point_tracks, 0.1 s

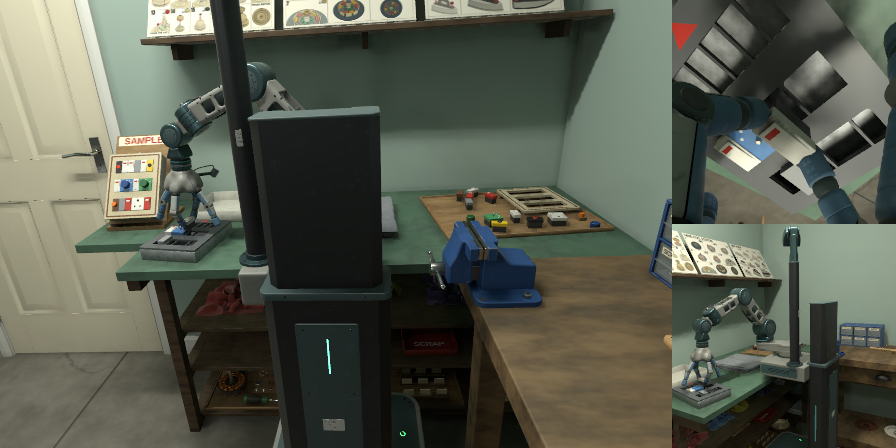R -459 -17 1315, -1 92 39, -23 37 -90, 38, tips 0 -28 156, 98 0 156, 0 29 157, -98 0 156. Base. Camera 539, -6 -93 -37
0: (182.3, 180.4, 1.269)
1: (192.2, 214.3, 1.342)
2: (182.0, 221.0, 1.289)
3: (0.000, -0.028, 0.156)
4: (0.098, 0.000, 0.156)
5: (0.000, 0.029, 0.157)
6: (-0.098, 0.000, 0.156)
base: (0.000, 0.000, 0.000)

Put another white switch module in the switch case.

0: (183.0, 182.6, 1.273)
1: (191.6, 217.0, 1.339)
2: (184.0, 222.1, 1.300)
3: (0.000, -0.003, 0.143)
4: (0.097, 0.000, 0.156)
5: (0.000, -0.010, 0.134)
6: (-0.098, 0.000, 0.155)
